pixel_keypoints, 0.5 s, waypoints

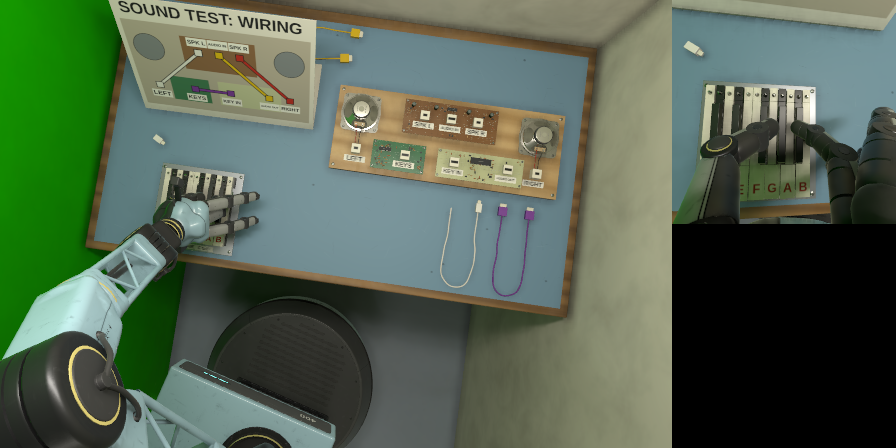R -304 -56 1150, 16 -39 91, 98 16 -10, 15, tips 0 -19 175, 30 116 165, 0 19 179, -30 116 164. Base. Camera 1205, -1 -7 -100

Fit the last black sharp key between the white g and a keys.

R341495460355462464373467464t500494503i500502499m500500500r500502499 B500500500
